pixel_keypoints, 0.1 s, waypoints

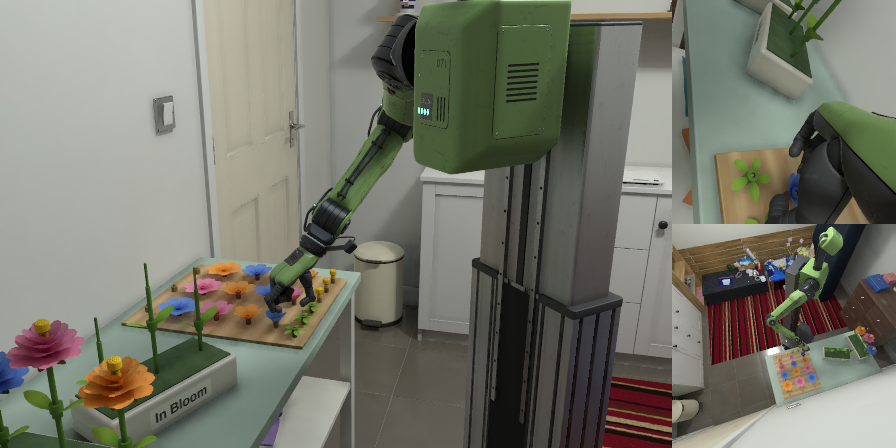R -99 189 1325, -5 93 37, -84 16 -52, 28, tips 16 17 106, 16 77 108, 6 43 75, -10 40 66. Base. Camera 643, -1 -95 -30

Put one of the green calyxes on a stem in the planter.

R455563499463635497446640501t500500500i500500500m500500498r500500500 B500500500
